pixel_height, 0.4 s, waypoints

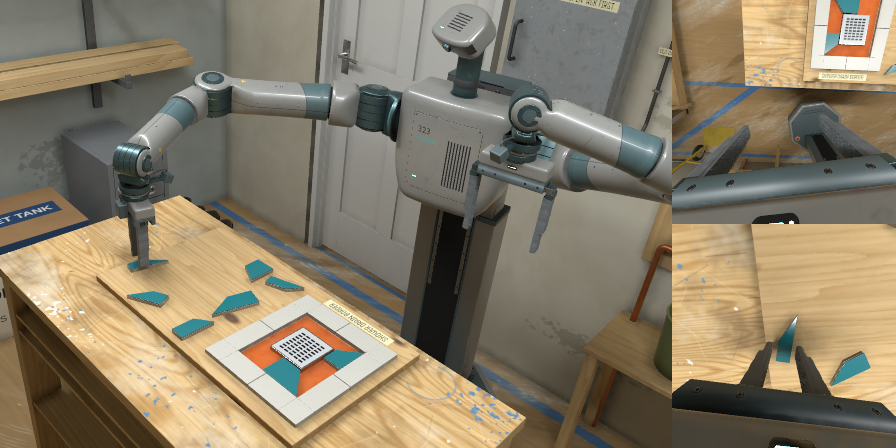R -410 924 1382, 0 100 0, 55 0 -84, 42. L 376 646 1130, 0 100 0, -83 0 55, 128. Camera 974, 4 50 87, 100 -8 0

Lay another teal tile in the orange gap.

R139259039 L499232328
